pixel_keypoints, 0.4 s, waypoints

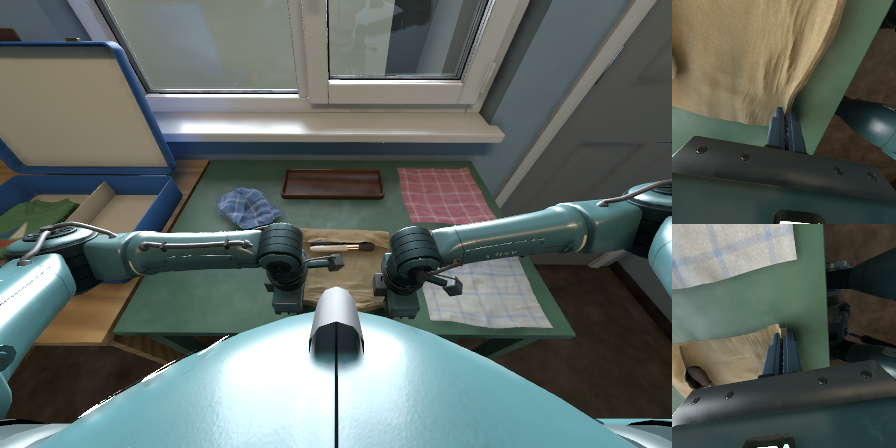R 115 172 516, 0 62 78, 0 78 -62, 2. L -85 166 521, -2 62 78, -1 78 -62, 2. Base. Head 0 50. Camera 1267, 0 -65 -76

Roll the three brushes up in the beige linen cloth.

R566564470552596480554615471 L451562475459609483459598475 B499500500 E502500
